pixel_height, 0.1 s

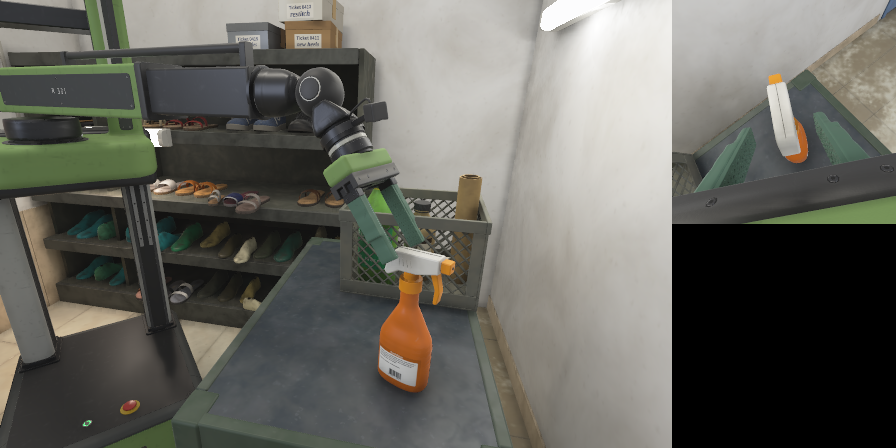R 97 199 477, 47 80 -38, -63 0 -78, 70. Camera 425, 0 33 94, 100 -1 0

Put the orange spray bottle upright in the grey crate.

R399256207499500498500
